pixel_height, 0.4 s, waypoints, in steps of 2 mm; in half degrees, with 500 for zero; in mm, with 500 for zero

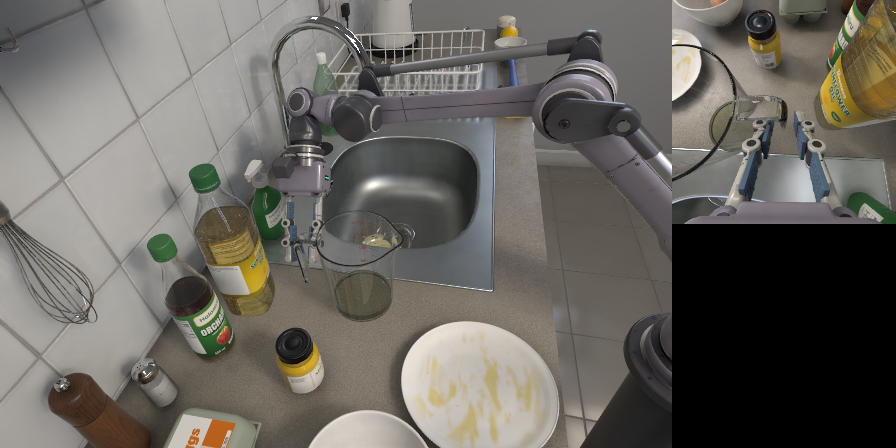R -115 477 488, -12 76 -63, -97 6 25, 26. Camera 1479, -8 65 75, 99 12 0

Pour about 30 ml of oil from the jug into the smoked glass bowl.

R301261494500500500500
